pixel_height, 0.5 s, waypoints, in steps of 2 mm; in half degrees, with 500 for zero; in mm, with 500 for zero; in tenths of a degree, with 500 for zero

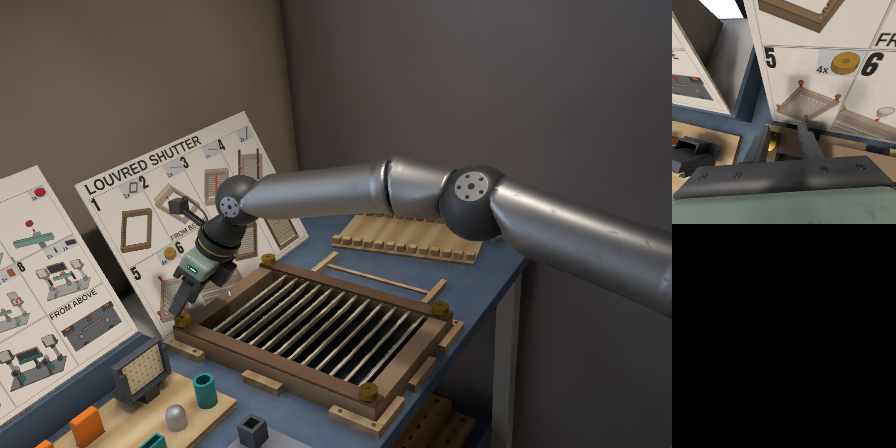R -302 589 921, -56 83 6, 30 13 95, 39. Base. Camera 1459, -3 45 89, 100 8 0

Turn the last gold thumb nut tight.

R191305432501500499499 B500500500
